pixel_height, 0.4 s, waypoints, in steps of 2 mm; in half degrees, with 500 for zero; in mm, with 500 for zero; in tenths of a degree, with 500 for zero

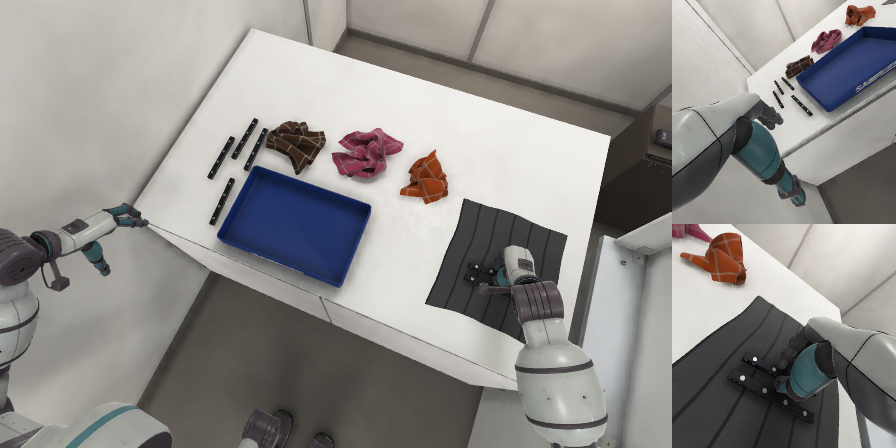R 401 1018 242, 0 100 0, 37 0 93, 15, tips 22 41 153, 30 76 154, 6 77 154. L -560 861 284, 0 100 0, -45 0 -89, 119, tips 21 13 152, 30 -130 154, 6 -130 154. Base. Camera 1847, -4 93 36, 100 4 0

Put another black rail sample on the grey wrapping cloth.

R504267439500500500504t500497501i500502500m500501500 L122244493 B500500500
